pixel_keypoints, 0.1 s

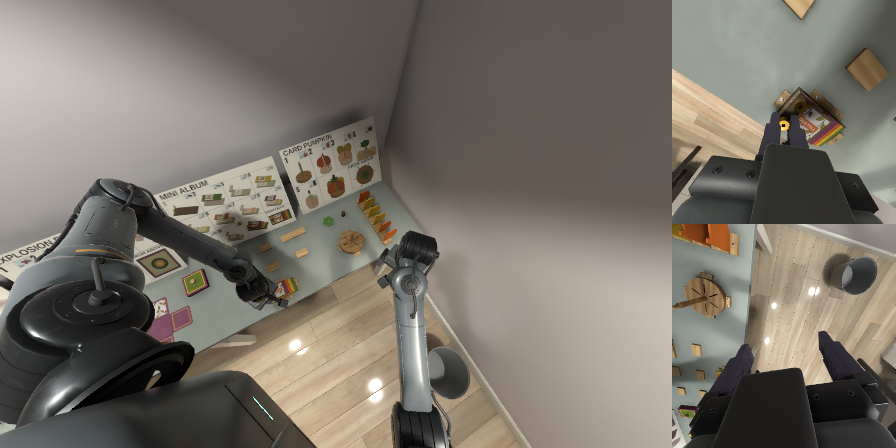R 183 148 705, 0 44 90, 79 55 -27, 94. L -243 273 849, 0 44 90, 56 -74 37, 14. Base. Camera 924, 0 -44 -90

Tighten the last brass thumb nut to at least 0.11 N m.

R569553500 L424600500438600503430617496 B500500500
